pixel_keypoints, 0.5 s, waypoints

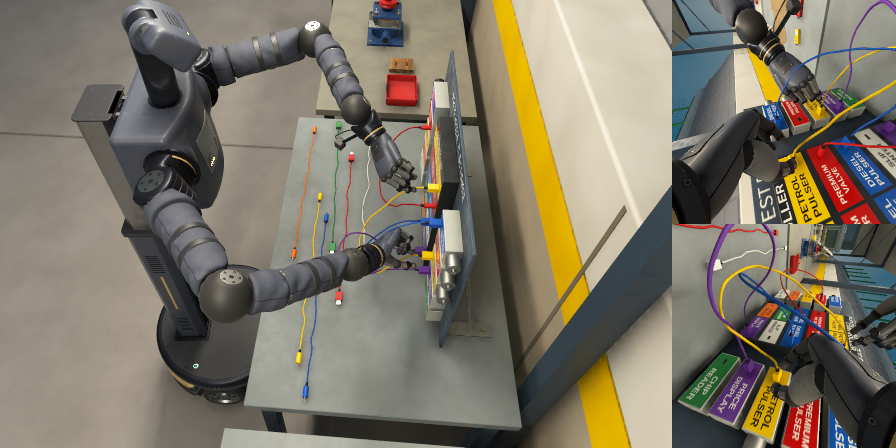R 186 85 1262, 82 36 44, 1 -78 62, 13, tips 15 27 125, 15 67 125, 7 43 74, -10 40 66, -21 39 58. L 186 -102 1244, 82 42 40, 12 -79 60, 13, tips 15 -27 124, 15 -67 126, 6 -43 74, -10 -40 66, -21 -39 58. Base. Camera 1260, 0 -62 -78

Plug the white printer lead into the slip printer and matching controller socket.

R522535467563566470562554467t500500500i500500500m500500500r500500500l500500501 L536402500574431498574442502t500500500i500501500m500500500r500500499l500500501 B500500500
